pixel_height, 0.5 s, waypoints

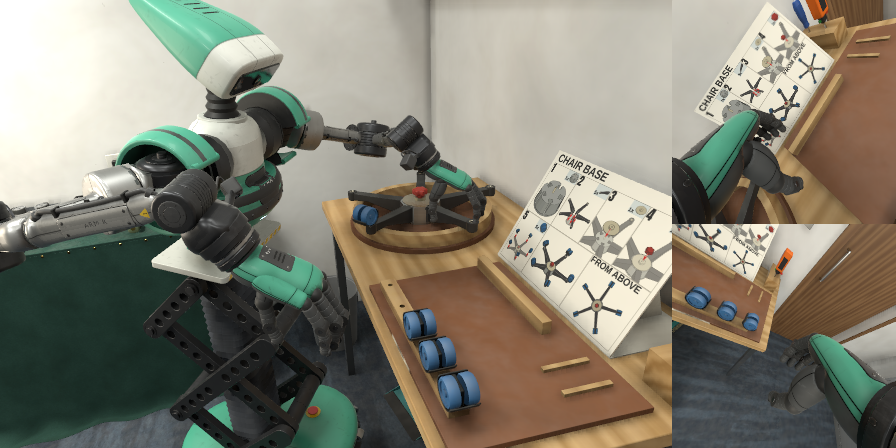R -78 373 493, -1 100 0, 100 1 -7, 49, tips 15 15 124, 21 79 125, 4 79 125, -13 80 122, -28 81 109. L 227 460 992, 3 100 6, -96 1 27, 77, tips 15 -1 124, 21 -92 126, 4 -93 125, -13 -93 122, -27 -91 109. Base. Camera 637, -4 41 91, 100 9 0

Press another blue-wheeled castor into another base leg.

R301333263500500500501t500500500r500500500l500500500 L444256176501569506501t500500500i500499500m500500500r500500500l499497498 B500500500
